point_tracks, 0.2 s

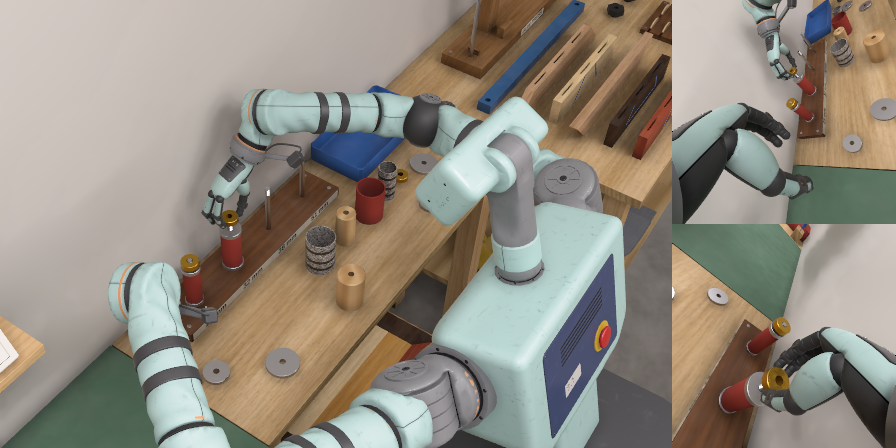R -184 -13 1669, -3 69 72, -76 45 -47, 26, tips 13 20 104, 18 58 105, 3 59 105. L -237 137 1378, -3 69 72, 9 72 -69, 49, tips 12 -9 105, 18 -70 106, 3 -70 105. Base. Camera 1350, 3 -69 -72
0: (225.7, 164.6, 1.582)
1: (239.7, 209.4, 1.679)
2: (218.4, 221.2, 1.658)
3: (0.013, 0.020, 0.104)
4: (0.018, 0.058, 0.105)
5: (0.003, 0.059, 0.105)
10: (161.5, 263.0, 1.292)
11: (169.6, 337.6, 1.354)
12: (170.8, 299.8, 1.402)
13: (0.012, -0.009, 0.105)
14: (0.018, -0.070, 0.106)
15: (0.003, -0.070, 0.105)
base: (0.000, 0.000, 0.000)

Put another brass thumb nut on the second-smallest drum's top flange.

0: (226.5, 167.2, 1.586)
1: (236.8, 213.7, 1.680)
2: (222.3, 221.7, 1.665)
3: (0.014, 0.032, 0.102)
4: (0.018, 0.050, 0.104)
5: (0.004, 0.055, 0.104)
10: (161.6, 263.1, 1.291)
11: (169.6, 337.8, 1.354)
12: (170.8, 299.8, 1.402)
13: (0.013, -0.008, 0.105)
14: (0.018, -0.071, 0.106)
15: (0.003, -0.071, 0.105)
